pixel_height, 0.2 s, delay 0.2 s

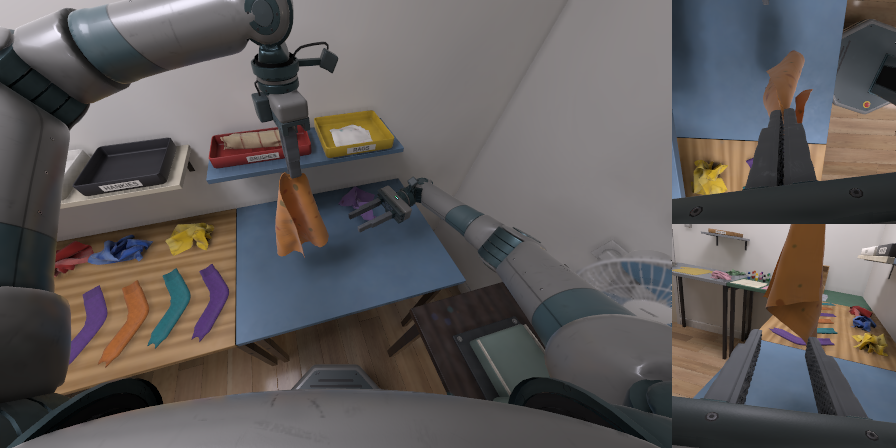R 68 567 454, -88 10 -46, -46 0 89, 49. L -91 314 395, 0 100 -1, 45 0 -89, 2. Base. Head 0 52. Camera 807, 0 79 62, 100 0 0

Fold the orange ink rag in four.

R356220240 L293169493500500500498 B500500500 E500500
